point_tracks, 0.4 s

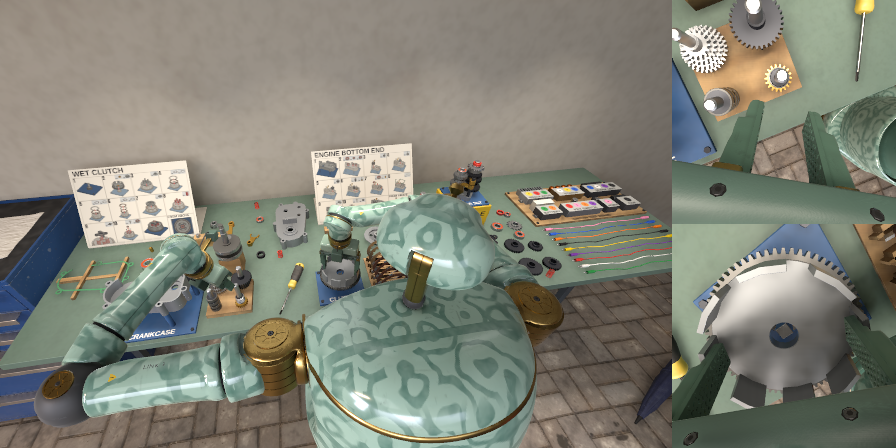R 14 141 995, 2 74 68, 97 15 -19, 95. L -313 167 858, 15 50 86, 90 28 -32, 33. Base. Camera 865, -1 -75 -67
0: (338.9, 240.7, 0.914)
1: (322.1, 263.4, 1.006)
2: (356.6, 269.8, 0.984)
10: (200.7, 266.7, 0.756)
11: (230.7, 286.0, 0.850)
12: (215.7, 279.5, 0.867)
base: (0.000, 0.000, 0.000)

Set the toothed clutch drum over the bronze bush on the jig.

0: (339.2, 243.0, 0.920)
1: (320.3, 264.8, 1.013)
2: (359.0, 272.1, 0.988)
10: (200.7, 266.8, 0.755)
11: (230.7, 286.1, 0.849)
12: (215.7, 279.5, 0.866)
